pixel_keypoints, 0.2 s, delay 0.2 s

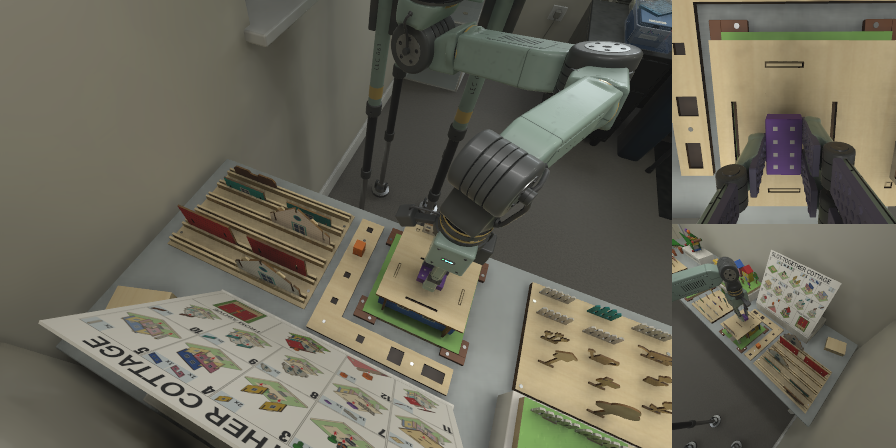R 163 83 548, 0 55 84, 44 -75 49, 25. Base. Camera 621, -1 -55 -83

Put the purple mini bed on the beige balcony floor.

R616523520593585527597569506 B500500500
